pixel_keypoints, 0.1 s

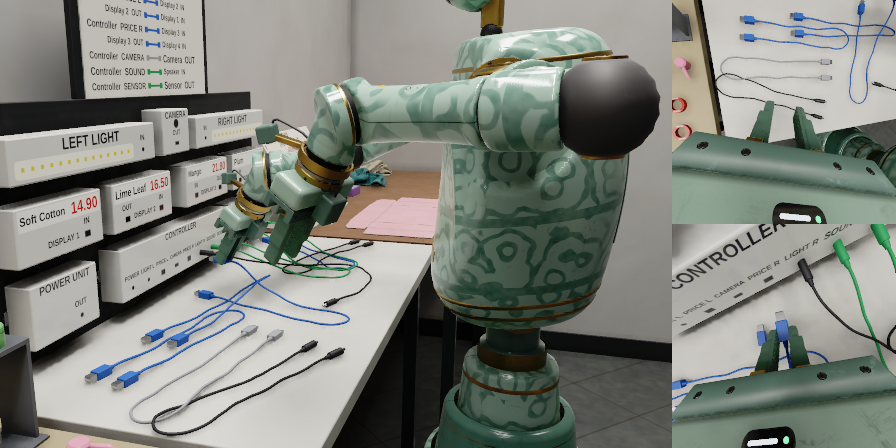R -223 65 1318, -47 78 42, 49 -17 86, 15. L -70 35 869, -40 78 48, 59 -19 78, 28. Base. Camera 425, 0 -98 -22

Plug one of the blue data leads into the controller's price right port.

R412468506383541505389538496 L481428500 B500500500
